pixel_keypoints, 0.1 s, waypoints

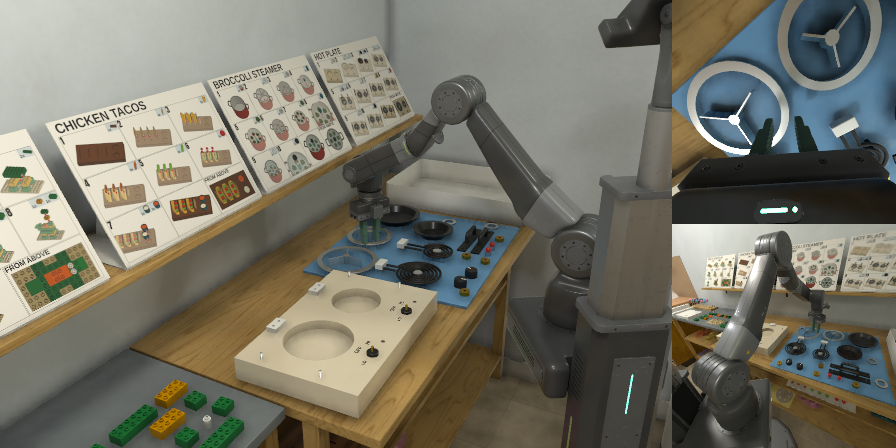R 99 41 1839, 4 92 39, 85 -24 48, 30. Base. Camera 830, -3 -92 -39

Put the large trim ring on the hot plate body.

R532467504526528504540522504 B501500500
